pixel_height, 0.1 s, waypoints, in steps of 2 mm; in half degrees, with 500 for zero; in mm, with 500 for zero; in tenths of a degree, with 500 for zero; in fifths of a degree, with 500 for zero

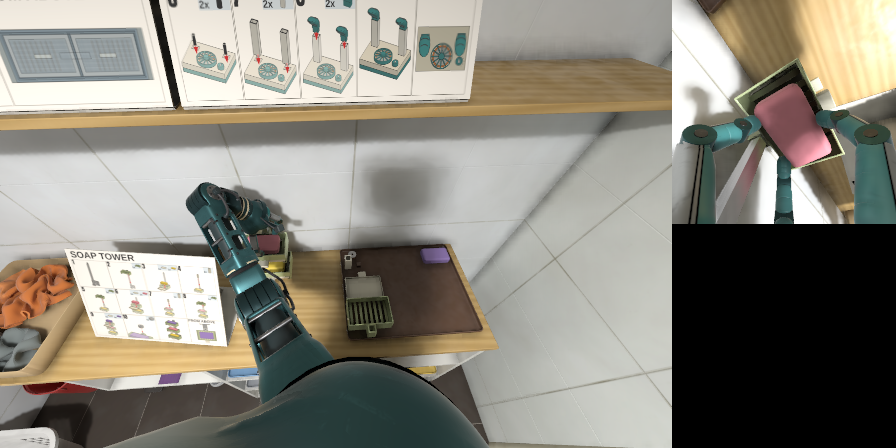R -228 592 462, 0 99 14, -84 8 -54, 68, tips 0 -39 151, 43 25 152, -33 19 151. Base. Head 16 49. Camera 1603, 0 75 66, 100 0 0

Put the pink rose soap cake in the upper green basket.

R262237504500498500485t500504499i483490497m509495498 B500500500
